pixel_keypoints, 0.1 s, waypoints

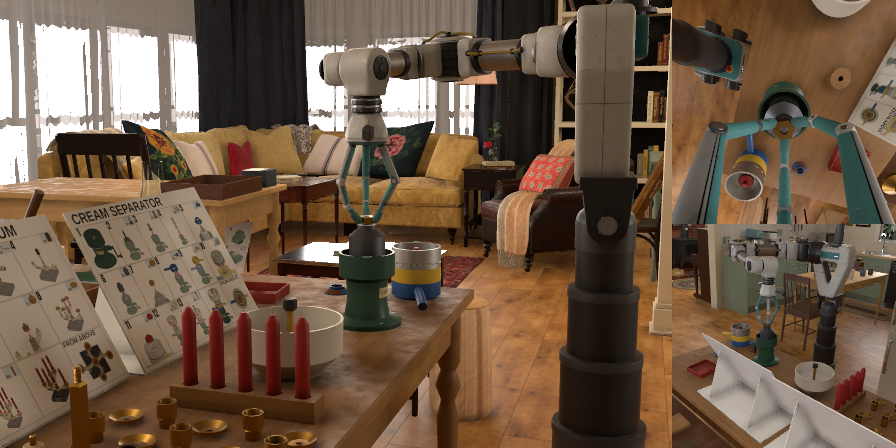R 61 -14 1698, 1 99 15, -86 -7 50, 25, tips 0 -18 198, 17 9 199, -16 10 199. Base. Camera 457, -1 -99 -15

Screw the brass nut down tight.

R530397500533489498527486501t500510497i484492494m512490496 B500500500
